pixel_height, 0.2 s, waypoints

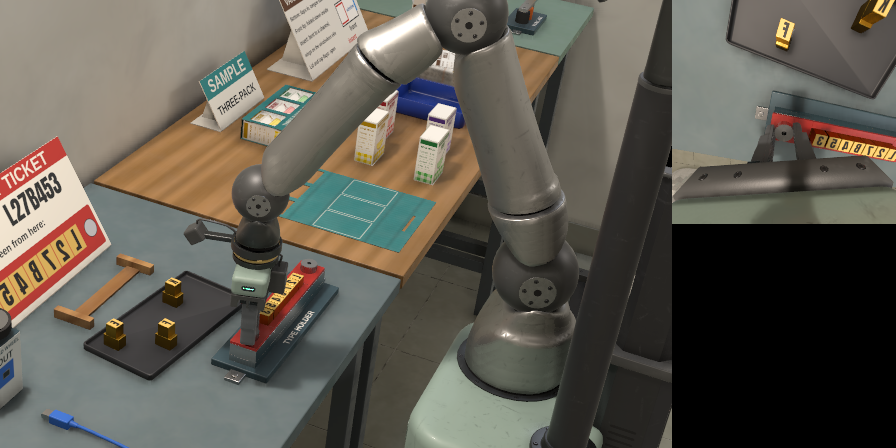R -28 944 1301, 0 100 0, 10 0 100, 25. Camera 1006, 5 50 86, 99 -10 0

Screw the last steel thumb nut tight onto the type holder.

R249328062500501500515
